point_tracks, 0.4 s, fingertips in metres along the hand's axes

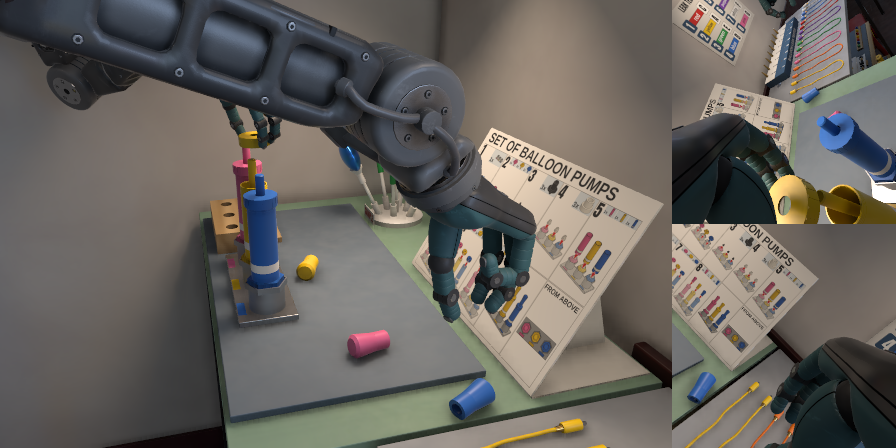R 123 70 541, 0 92 39, 86 -20 48, 26, tips 15 26 125, 24 67 126, 6 68 125, -10 40 66. L -135 -146 970, 18 82 55, -75 -25 62, 45, tips 15 -16 124, 24 -76 125, 6 -76 125, -10 -43 56. Base. Camera 1285, -1 -92 -38
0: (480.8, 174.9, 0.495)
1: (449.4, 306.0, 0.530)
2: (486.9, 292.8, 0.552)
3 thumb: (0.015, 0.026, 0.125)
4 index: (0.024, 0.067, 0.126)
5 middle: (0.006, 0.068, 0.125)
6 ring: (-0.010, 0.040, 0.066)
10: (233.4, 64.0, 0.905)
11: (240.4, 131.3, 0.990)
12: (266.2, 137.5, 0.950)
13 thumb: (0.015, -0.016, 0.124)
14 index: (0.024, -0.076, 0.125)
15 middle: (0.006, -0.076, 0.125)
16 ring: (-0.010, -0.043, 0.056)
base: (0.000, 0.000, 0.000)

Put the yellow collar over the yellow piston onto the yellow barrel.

0: (480.4, 175.3, 0.495)
1: (449.0, 306.3, 0.530)
2: (486.5, 293.1, 0.552)
4 index: (0.024, 0.068, 0.126)
10: (227.8, 76.6, 0.896)
11: (240.3, 143.9, 0.978)
12: (258.8, 149.4, 0.945)
13 thumb: (0.017, -0.040, 0.119)
14 index: (0.023, -0.063, 0.123)
15 middle: (0.006, -0.064, 0.122)
